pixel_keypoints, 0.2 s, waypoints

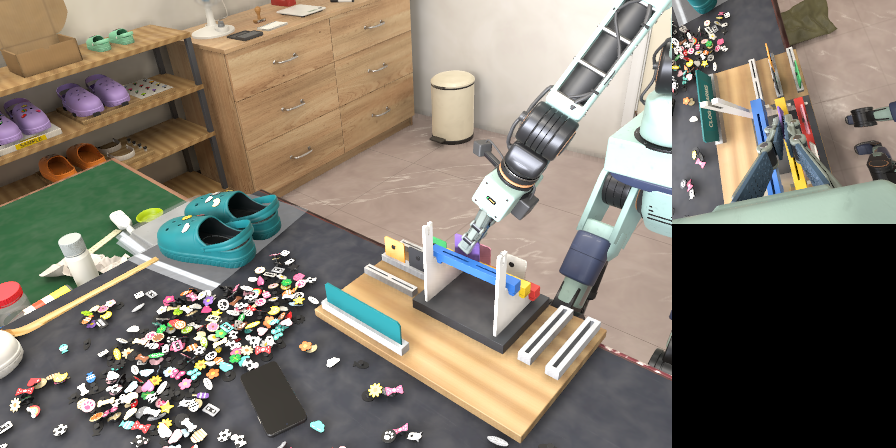R 248 32 1044, -22 60 77, 71 -45 55, 4. Base. Camera 771, -11 -83 -54

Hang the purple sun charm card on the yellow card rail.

R661465502630530503635523500 B500500500
